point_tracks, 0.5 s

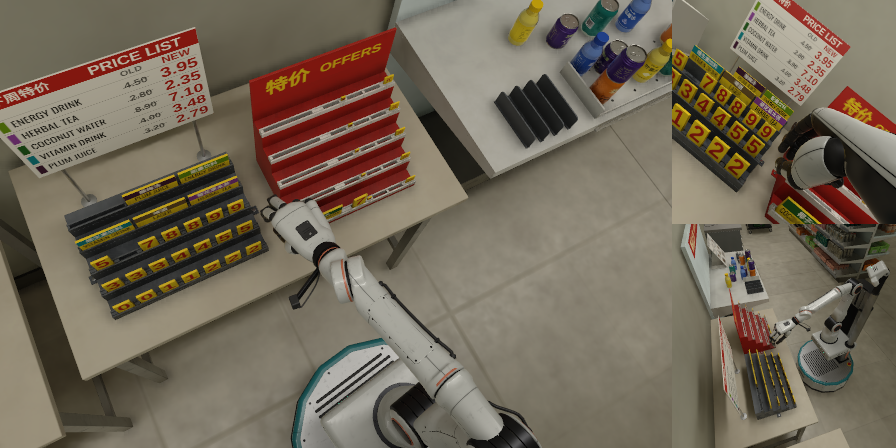R -137 14 1295, -32 1 95, -51 -85 -16, 12, tips 25 69 172, 30 104 178, 5 101 178, -13 47 95, -28 47 89. Base. Camera 1353, 9 -36 -93
0: (290.2, 228.5, 1.181)
1: (281.8, 234.2, 1.298)
2: (274.9, 223.1, 1.293)
3: (0.025, 0.069, 0.172)
4: (0.030, 0.104, 0.178)
5: (0.005, 0.101, 0.178)
6: (-0.013, 0.047, 0.095)
7: (-0.028, 0.047, 0.089)
base: (0.000, 0.000, 0.000)

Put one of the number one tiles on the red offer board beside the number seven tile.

0: (267.7, 239.9, 1.170)
1: (261.3, 244.6, 1.286)
2: (254.5, 233.4, 1.281)
3: (0.024, 0.069, 0.172)
6: (-0.013, 0.046, 0.095)
7: (-0.027, 0.048, 0.089)
